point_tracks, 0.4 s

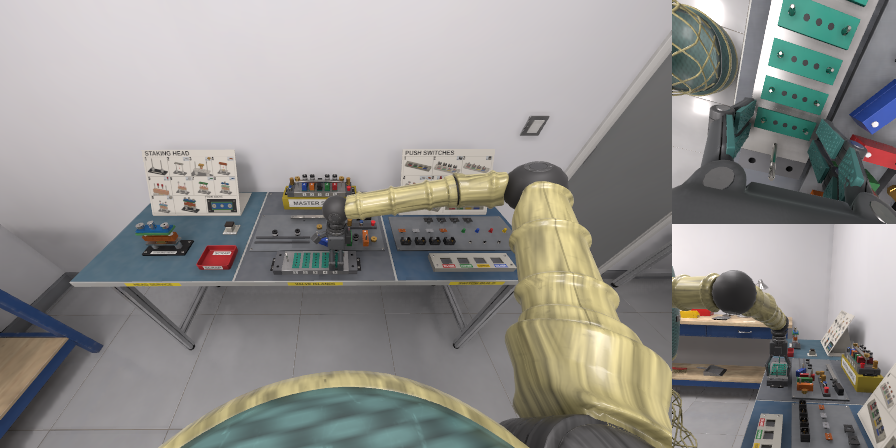R 1 127 836, 0 74 67, 0 -67 74, 79. Head -10 42. Camera 685, 0 -74 -67
0: (335.3, 234.3, 0.755)
1: (335.3, 267.9, 0.799)
2: (335.3, 247.0, 0.872)
head: (-0.169, 0.733)

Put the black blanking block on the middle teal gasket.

0: (335.9, 225.9, 0.734)
1: (335.5, 260.8, 0.779)
2: (336.1, 240.0, 0.852)
